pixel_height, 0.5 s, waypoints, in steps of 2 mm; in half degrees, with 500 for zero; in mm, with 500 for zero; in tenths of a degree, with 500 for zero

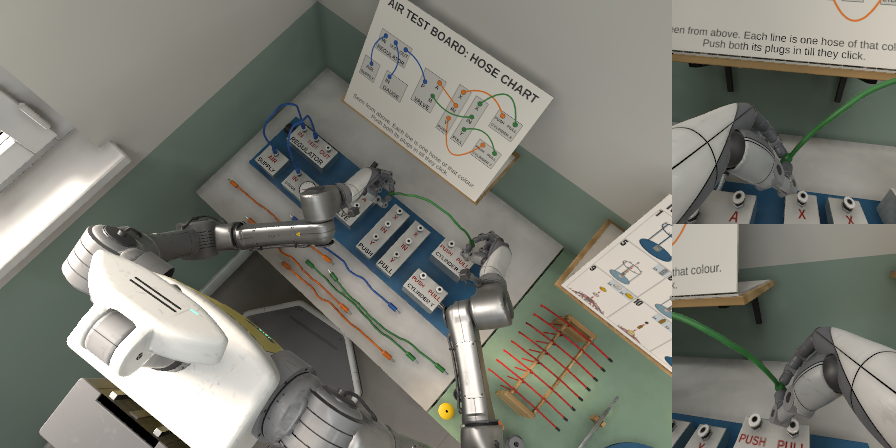R 263 1182 326, -36 76 55, 77 -9 64, 2, tips 17 35 122, 20 58 123, 7 48 68, -11 46 60. L 60 1187 463, 65 75 -13, -36 15 -92, 0, tips 18 -41 122, 19 -65 124, 7 -49 68, -11 -47 60. Base. Camera 2036, -7 95 31, 100 7 0

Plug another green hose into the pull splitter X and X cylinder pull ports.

R473251427514498528498t501505498i501495497m500500500r500500500 L414218417476507480500t501486495i502513494m500500500r500500500 B500500500
